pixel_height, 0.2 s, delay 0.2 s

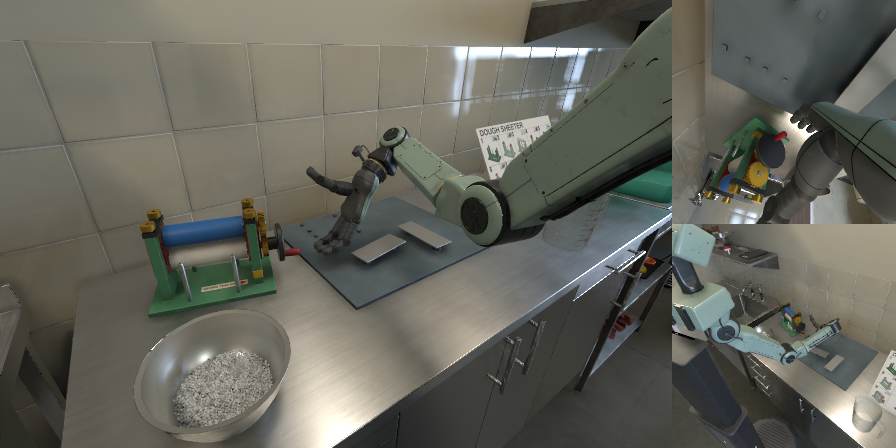R -60 308 684, -90 0 -45, 7 99 -13, 115, tips 19 -34 134, 27 145 135, 5 146 136, -16 148 131. Base. Camera 448, -1 45 89, 100 2 0

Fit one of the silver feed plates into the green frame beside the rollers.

R327202153550484510500t500499501i500501500r500500500 B500500500
